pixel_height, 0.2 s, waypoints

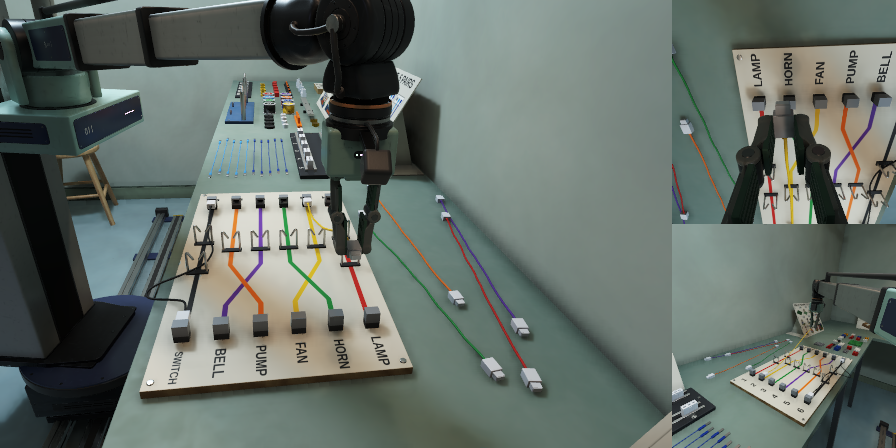R 28 238 447, 0 100 0, -99 0 -16, 16. Camera 415, 2 44 90, 100 -4 0

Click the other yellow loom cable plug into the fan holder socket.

R345291112500500500484
